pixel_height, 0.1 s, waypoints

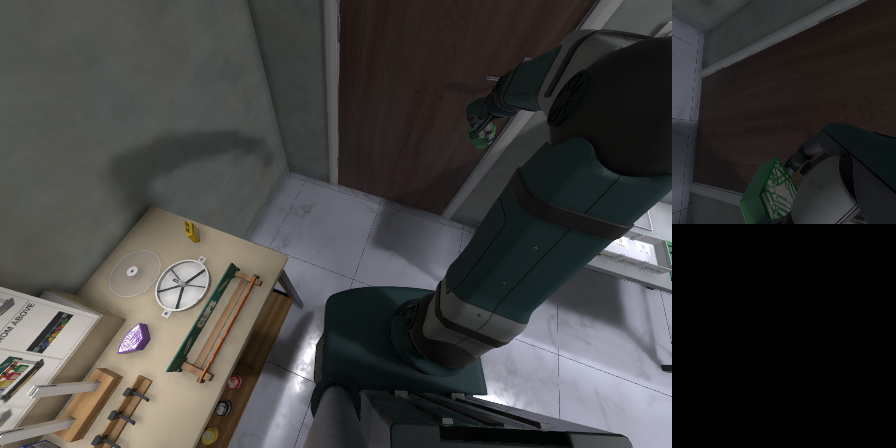R 401 512 558, 49 87 1, -25 13 96, 33, tips 15 13 124, 15 78 125, 6 45 63. Base. Head 2 62. Camera 804, 0 88 47, 100 0 0

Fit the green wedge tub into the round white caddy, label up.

R480132293500501501485t502511499i501491499m500500500 B552505609 E500496
